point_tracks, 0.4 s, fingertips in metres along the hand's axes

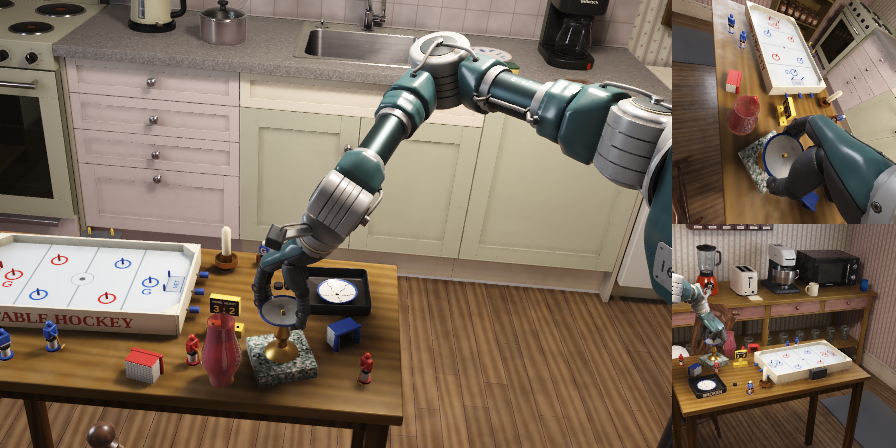R -79 137 1073, 1 94 33, -72 -22 66, 58, tips 16 11 124, 24 87 125, 6 81 125, -10 43 56, -22 42 51. Camera 770, 7 -86 -50
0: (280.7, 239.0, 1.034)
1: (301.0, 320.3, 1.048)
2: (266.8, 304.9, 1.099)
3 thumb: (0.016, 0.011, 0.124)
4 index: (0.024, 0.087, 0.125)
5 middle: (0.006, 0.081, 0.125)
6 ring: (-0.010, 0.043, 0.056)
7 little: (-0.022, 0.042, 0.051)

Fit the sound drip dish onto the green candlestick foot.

0: (280.9, 235.4, 1.031)
1: (302.0, 317.3, 1.043)
2: (266.2, 301.3, 1.097)
3 thumb: (0.015, 0.009, 0.124)
4 index: (0.024, 0.088, 0.125)
5 middle: (0.006, 0.083, 0.125)
6 ring: (-0.010, 0.043, 0.055)
